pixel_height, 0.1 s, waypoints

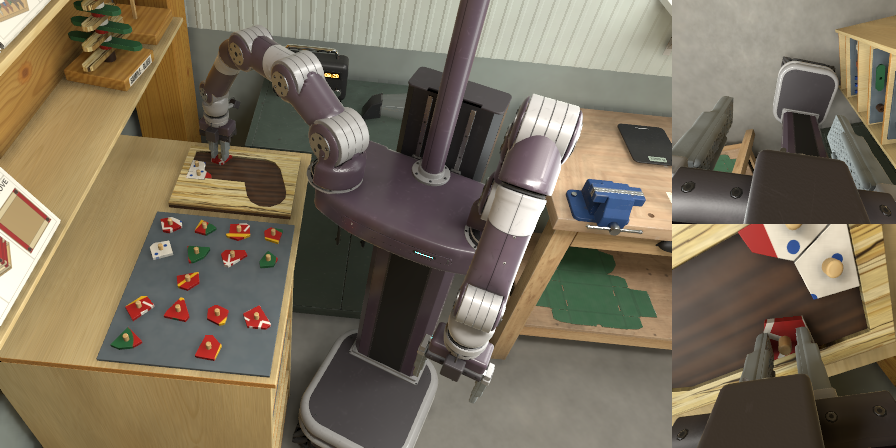R -268 1091 1321, 0 100 0, -95 0 30, 25. L 264 892 491, 0 100 0, -89 0 45, 94. Base. Camera 1127, 5 72 69, 100 -7 0

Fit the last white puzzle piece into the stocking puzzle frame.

R218149051500501500500 L446379236500500500500 B500500500
